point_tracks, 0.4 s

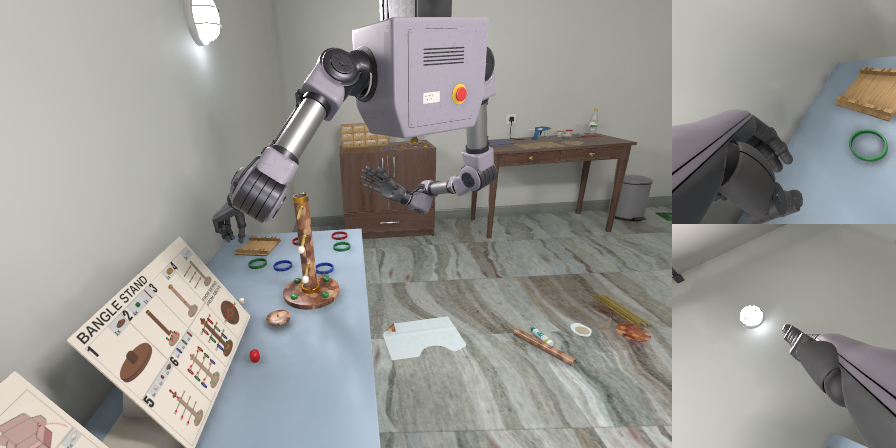R 150 -156 1466, -82 4 -57, -45 -67 60, 28, tips 56 104 74, 30 141 100, 5 154 102, -20 144 98, -44 123 85. L -324 45 1195, 8 93 37, 85 13 -51, 30, tips 15 -24 124, 23 -70 125, 5 -69 125, -11 -40 66, -27 -38 59. Base. Camera 1380, -7 -93 -36
0: (395.1, 184.0, 1.534)
1: (376.1, 187.2, 1.451)
2: (369.9, 179.8, 1.480)
3: (0.056, 0.104, 0.074)
4: (0.030, 0.141, 0.100)
5: (0.005, 0.154, 0.102)
6: (-0.020, 0.144, 0.098)
7: (-0.044, 0.123, 0.085)
10: (227.7, 201.5, 1.151)
11: (240.1, 238.1, 1.182)
12: (229.0, 235.7, 1.208)
13: (0.015, -0.024, 0.124)
14: (0.023, -0.070, 0.125)
15: (0.005, -0.069, 0.125)
16: (-0.011, -0.040, 0.066)
17: (-0.027, -0.038, 0.059)
base: (0.000, 0.000, 0.000)

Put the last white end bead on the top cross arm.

0: (395.1, 184.1, 1.534)
1: (376.0, 187.2, 1.451)
2: (369.9, 179.8, 1.480)
4: (0.030, 0.143, 0.097)
5: (0.005, 0.153, 0.102)
7: (-0.044, 0.124, 0.084)
10: (228.8, 228.0, 1.107)
11: (241.6, 265.3, 1.138)
12: (230.0, 262.3, 1.164)
13: (0.015, -0.025, 0.124)
16: (-0.011, -0.040, 0.065)
